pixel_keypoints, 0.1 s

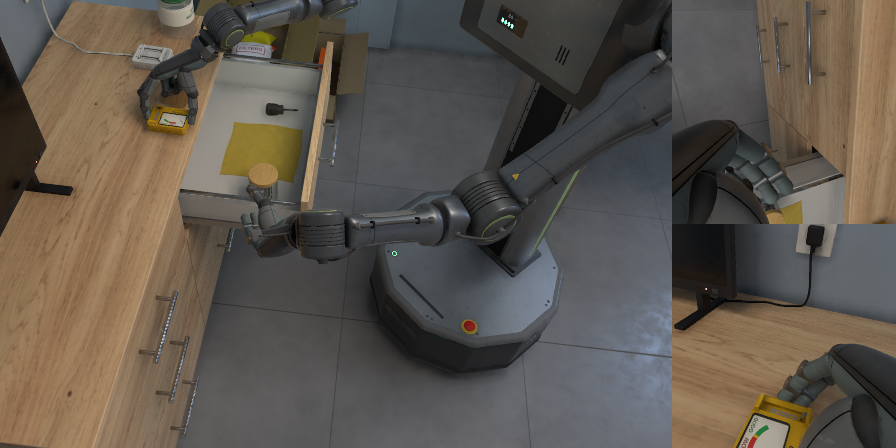R -389 -256 1478, -13 89 44, -99 -15 1, 83, tips 18 7 148, 28 108 149, 8 108 149, -11 49 68, -26 49 61. L -162 -34 1200, -48 -63 60, 17 -75 -64, 52, tips 18 -21 148, 25 -90 149, 5 -91 149, -15 -91 145, -33 -94 130. Camera 1863, 7 -60 -80

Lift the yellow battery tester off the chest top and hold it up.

R333237478351320478313312477t502529498i499486501m499486499r499502499l500501499 L442534500416452502413491498t500500500i500500500m500500500r500500500l500500500
